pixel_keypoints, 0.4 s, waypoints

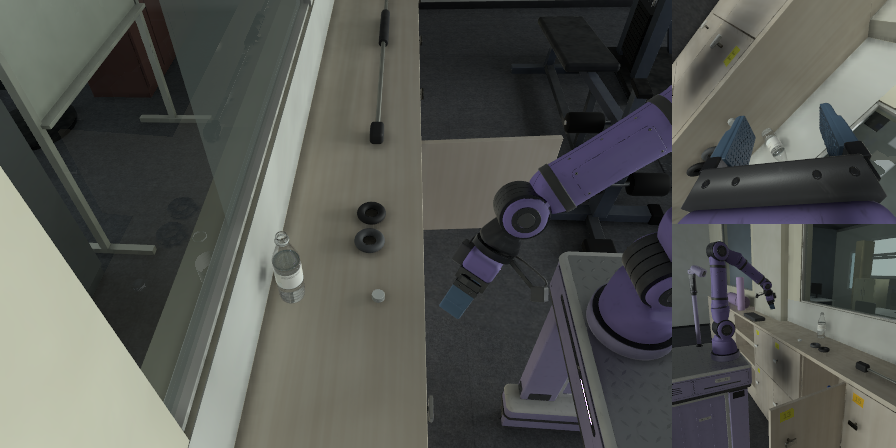R 215 128 911, -41 80 44, -46 24 -86, 80. Camera 2023, -6 -68 -73

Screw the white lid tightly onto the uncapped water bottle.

R632541560601581569595629586
